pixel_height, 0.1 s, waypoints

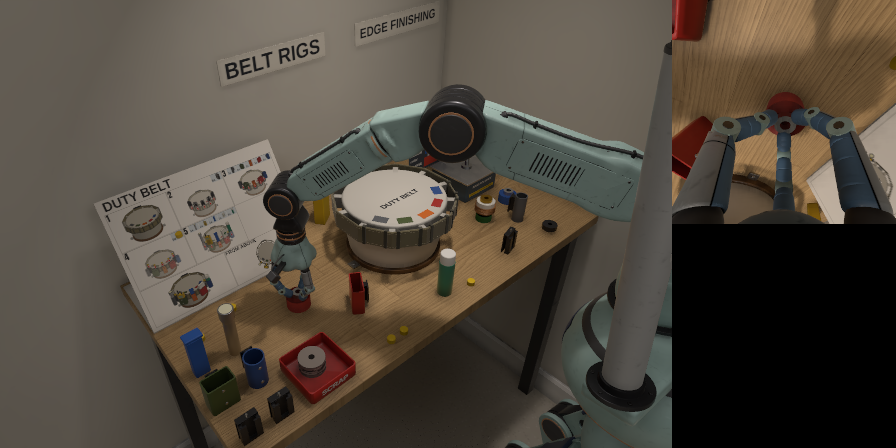R -119 787 835, 0 100 0, -62 0 79, 20, tips 0 -17 146, 16 9 146, -17 10 146. Camera 832, -3 59 81, 100 4 0

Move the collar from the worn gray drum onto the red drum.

R297289045500499501526t500482500i514508500m485508500
